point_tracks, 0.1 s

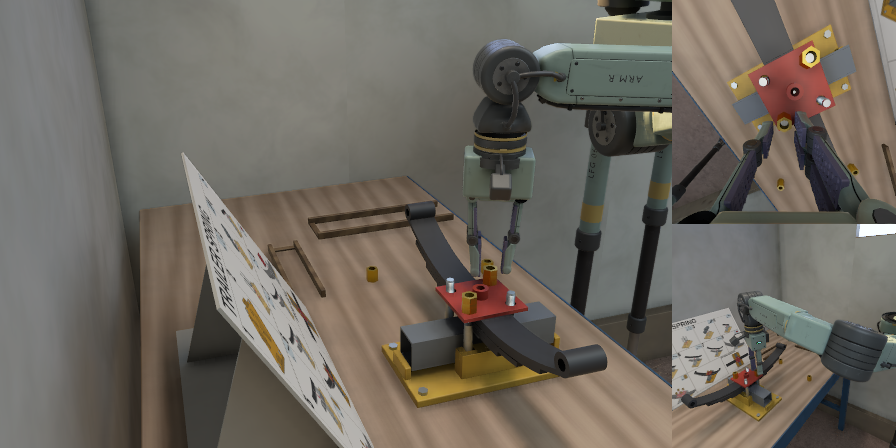R 207 46 854, 3 92 39, -98 -5 19, 27. Base. Camera 515, -3 -92 -39
0: (496.6, 171.3, 0.807)
1: (508.3, 258.2, 0.849)
2: (472.3, 256.1, 0.858)
base: (0.000, 0.000, 0.000)

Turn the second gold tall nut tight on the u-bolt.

0: (494.6, 171.9, 0.808)
1: (504.1, 255.1, 0.860)
2: (472.9, 260.5, 0.847)
